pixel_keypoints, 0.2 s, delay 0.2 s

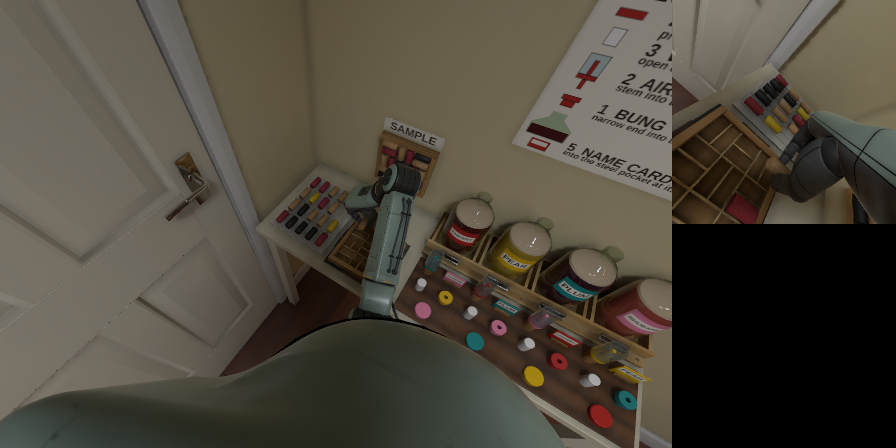R 88 -11 900, 22 50 84, -82 -36 44, 6, tips 19 38 149, 21 74 150, 9 53 76, -13 50 69. Base. Head 21 55. Camera 802, 0 -57 -82

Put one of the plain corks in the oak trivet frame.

R527474506538509501533506497t501509498i501492498m500501499r499501498 B500500500
